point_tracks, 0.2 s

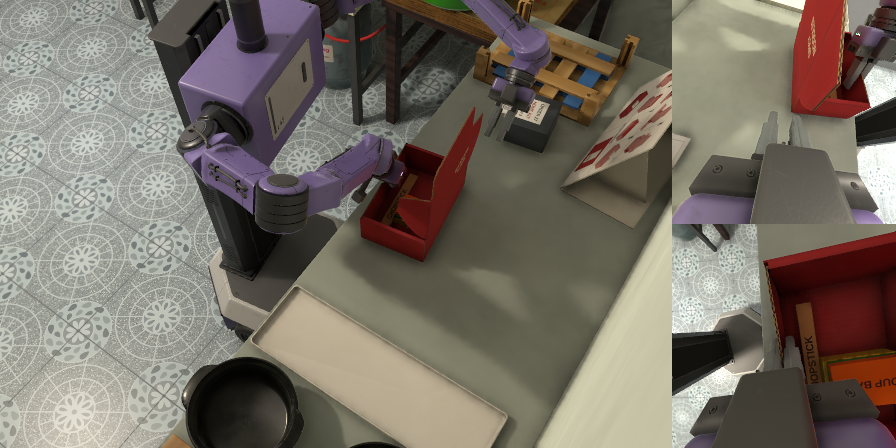R 132 -108 1684, 25 20 95, 88 36 -30, 7. L 375 -212 1632, -38 91 17, -85 -41 33, 20. Base. Camera 1387, -6 -55 -83
0: (380.2, 164.7, 1.570)
1: (384.2, 176.7, 1.688)
2: (394.2, 180.4, 1.680)
10: (515.0, 85.1, 1.611)
11: (485.9, 130.1, 1.638)
12: (501.5, 136.3, 1.625)
base: (0.000, 0.000, 0.000)

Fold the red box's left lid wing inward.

0: (380.4, 167.0, 1.577)
1: (385.5, 179.2, 1.694)
2: (392.9, 182.0, 1.688)
10: (510.0, 92.3, 1.601)
11: (480.5, 137.3, 1.627)
12: (496.0, 143.6, 1.614)
